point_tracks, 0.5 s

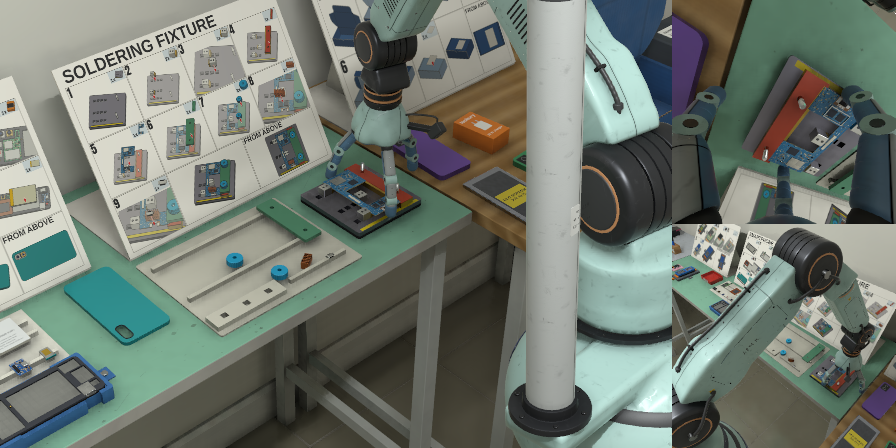R 69 -70 1815, -2 80 60, -74 39 -55, 141, tips 0 -78 147, 68 38 147, -70 39 147. Base. Camera 1841, 1 -81 -59
0: (380.6, 116.4, 1.743)
1: (412.3, 162.0, 1.859)
2: (340.7, 198.9, 1.771)
3: (0.000, -0.078, 0.147)
4: (0.068, 0.038, 0.147)
5: (-0.070, 0.039, 0.147)
base: (0.000, 0.000, 0.000)

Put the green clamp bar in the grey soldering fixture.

0: (381.5, 111.1, 1.738)
1: (413.4, 156.7, 1.854)
2: (341.3, 193.9, 1.766)
3: (0.000, -0.084, 0.145)
4: (0.073, 0.043, 0.146)
5: (-0.074, 0.043, 0.144)
